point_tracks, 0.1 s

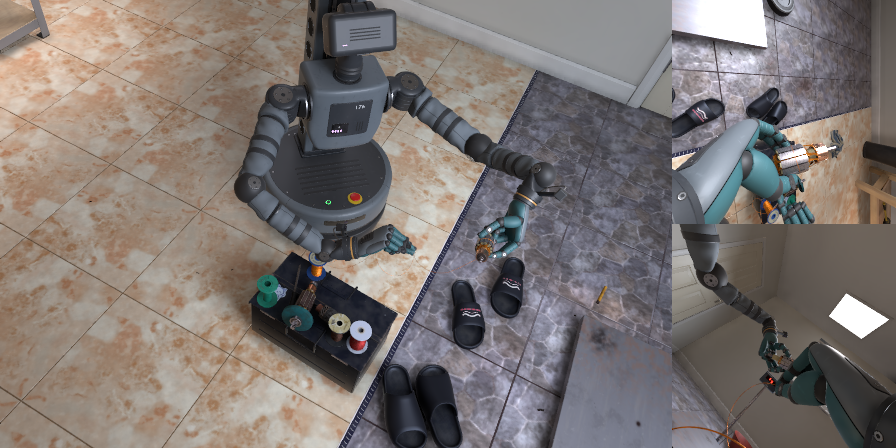R 195 65 1490, 90 40 18, 43 -71 -56, 0, tips 13 42 126, 17 50 125, 6 44 65, -10 41 57, -21 40 52. L 367 48 1399, -92 37 -15, -30 -89 -35, 34, tips 14 -22 124, 23 -72 125, 5 -70 125, -10 -43 56, -22 -42 51. Camera 1595, 11 -62 -78
0: (368.8, 229.6, 1.469)
1: (407.8, 250.7, 1.495)
2: (411.6, 245.5, 1.484)
3: (0.013, 0.042, 0.126)
4: (0.017, 0.050, 0.125)
5: (0.006, 0.044, 0.065)
6: (-0.010, 0.041, 0.057)
7: (-0.021, 0.040, 0.052)
10: (527.2, 224.3, 1.417)
11: (482.4, 232.9, 1.389)
12: (487.1, 252.3, 1.408)
13: (0.014, -0.022, 0.124)
14: (0.023, -0.072, 0.125)
15: (0.005, -0.070, 0.125)
16: (-0.010, -0.043, 0.056)
17: (-0.022, -0.042, 0.051)

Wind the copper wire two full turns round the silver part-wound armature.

0: (364.0, 231.2, 1.450)
1: (403.5, 250.8, 1.483)
2: (407.3, 245.8, 1.471)
3: (0.016, 0.055, 0.121)
4: (0.019, 0.039, 0.121)
5: (0.006, 0.044, 0.063)
6: (-0.011, 0.042, 0.057)
7: (-0.021, 0.041, 0.051)
10: (527.3, 224.0, 1.416)
11: (483.2, 235.2, 1.391)
12: (486.6, 249.4, 1.405)
13: (0.018, -0.057, 0.112)
14: (0.021, -0.054, 0.120)
15: (0.006, -0.053, 0.119)
16: (-0.011, -0.043, 0.056)
17: (-0.021, -0.041, 0.052)
